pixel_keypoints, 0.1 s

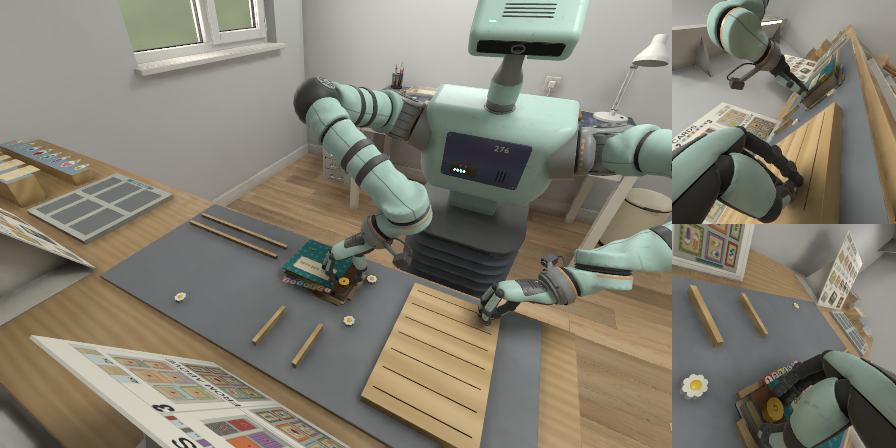R 18 112 654, -2 81 59, -99 -11 11, 27, tips 12 19 104, 20 58 105, 5 59 105. L 276 171 603, -42 76 49, 90 30 32, 0, tips 12 -38 99, 20 -40 103, 3 -36 103. Base. Camera 1345, 2 -81 -58

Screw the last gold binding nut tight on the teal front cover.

R509514501515586503499582500t500510500i500491500m500490500 L691573503650641504642638504t496504501i500502499m496494504
